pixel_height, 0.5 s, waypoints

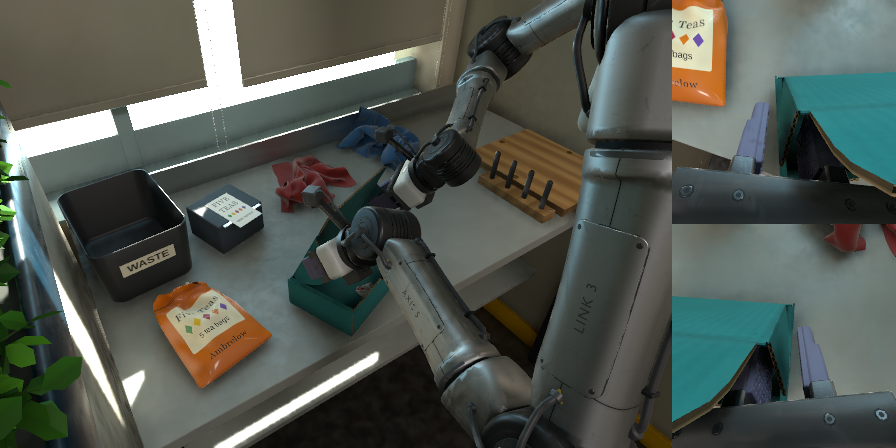R 93 540 730, -61 73 31, 37 -8 93, 25. L -21 541 555, -53 73 43, 71 9 70, 28. Camera 683, 0 64 77, 100 -1 0

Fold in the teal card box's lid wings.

R381199143500500500475 L320262142500500500472
